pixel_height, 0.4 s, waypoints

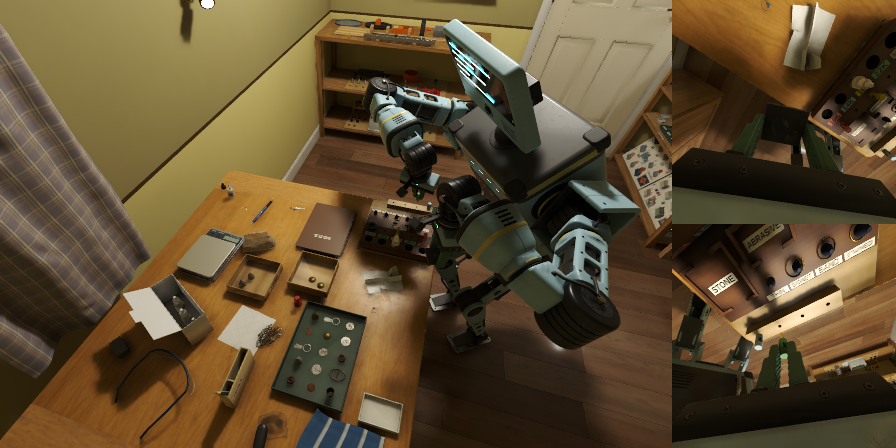R 273 756 857, 19 93 32, -85 0 53, 11. L 264 701 560, -1 100 -1, -6 1 100, 54. Base. Camera 843, 0 72 69, 100 0 0

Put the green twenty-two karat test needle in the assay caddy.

R401161147500555500498 L427222104500535500495 B500500500
